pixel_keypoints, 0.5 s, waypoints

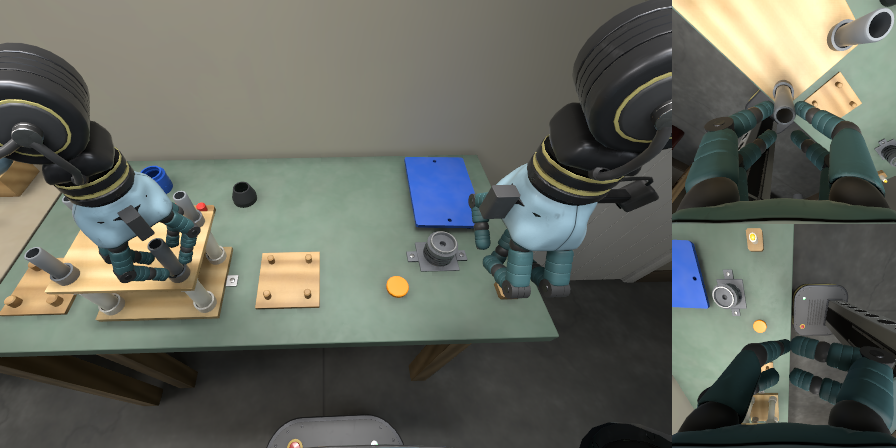R 189 43 361, 0 60 80, 4 80 -60, 0, tips 1 1 132, 19 13 105, -19 13 106, -19 -13 106. L -228 42 407, 0 60 80, 68 -59 44, 19, tips 19 18 131, 19 -17 131, -19 -16 131, -19 16 131. Base. Camera 557, 0 -60 -80

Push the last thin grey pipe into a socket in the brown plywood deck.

R715451499654542500660564500t499500500i500500500m500500500r500500501 L284470534345542524322567529t500498499i500502499m500500500r500500500 B500500500
